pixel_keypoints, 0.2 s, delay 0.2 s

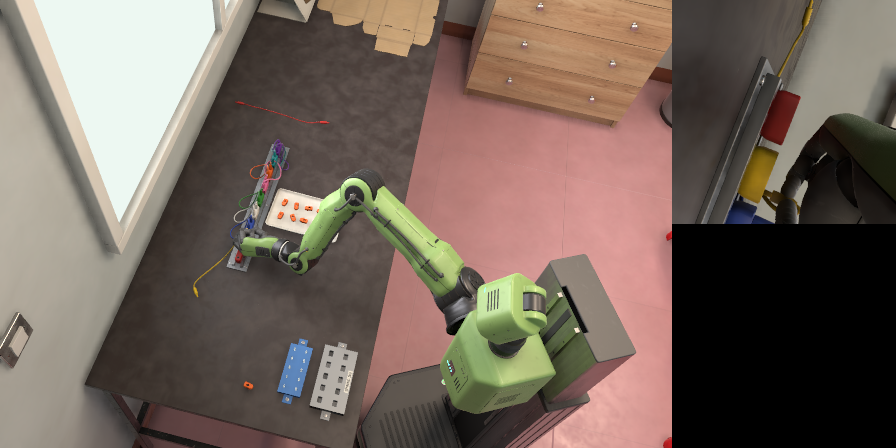R -260 16 1880, -40 -61 69, -92 28 -28, 0, tips 17 40 106, 18 57 109, 7 45 62, -11 43 56. Base. Camera 1669, 7 -53 -84

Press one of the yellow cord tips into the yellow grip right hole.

R423549504413508504407511504t506527478i507473475m500500500r500500500 B500500500
